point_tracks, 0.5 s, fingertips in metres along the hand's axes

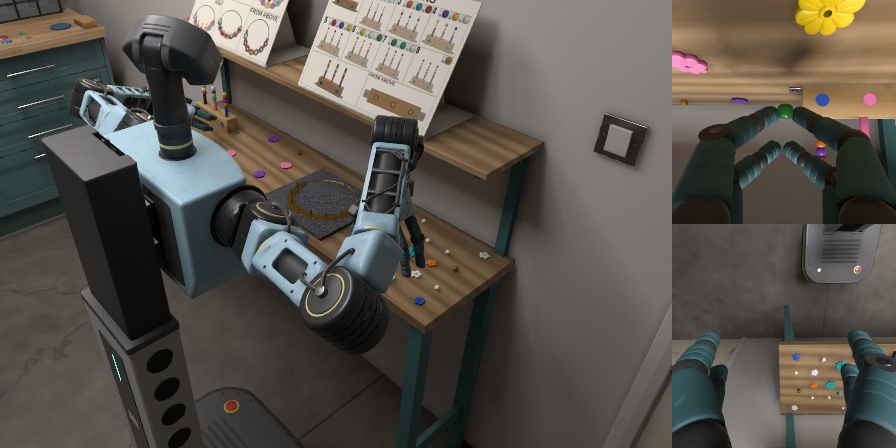R 90 43 1029, -1 81 58, -67 -44 60, 112, tips 19 -66 131, 19 66 131, -19 66 131, -19 -66 131. L -416 -337 1883, 66 15 74, -62 -46 64, 10, tips 18 14 131, 19 -12 131, -19 -10 129, -19 7 129. Base. Camera 1706, 1 -81 -58
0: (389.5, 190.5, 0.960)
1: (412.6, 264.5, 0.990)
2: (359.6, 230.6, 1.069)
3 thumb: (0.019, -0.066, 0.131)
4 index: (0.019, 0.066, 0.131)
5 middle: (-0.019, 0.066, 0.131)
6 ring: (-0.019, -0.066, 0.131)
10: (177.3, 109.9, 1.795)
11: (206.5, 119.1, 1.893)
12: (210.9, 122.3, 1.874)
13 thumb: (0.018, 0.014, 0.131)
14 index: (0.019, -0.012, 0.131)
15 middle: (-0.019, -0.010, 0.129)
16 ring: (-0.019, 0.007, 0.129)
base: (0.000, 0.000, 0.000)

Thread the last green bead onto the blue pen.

0: (389.7, 190.6, 0.959)
1: (412.7, 264.6, 0.990)
2: (359.7, 230.6, 1.069)
10: (201.4, 93.2, 1.732)
11: (234.4, 106.2, 1.814)
12: (236.4, 108.5, 1.799)
13 thumb: (0.018, 0.009, 0.129)
14 index: (0.019, -0.004, 0.128)
15 middle: (-0.019, -0.007, 0.128)
16 ring: (-0.019, 0.004, 0.128)
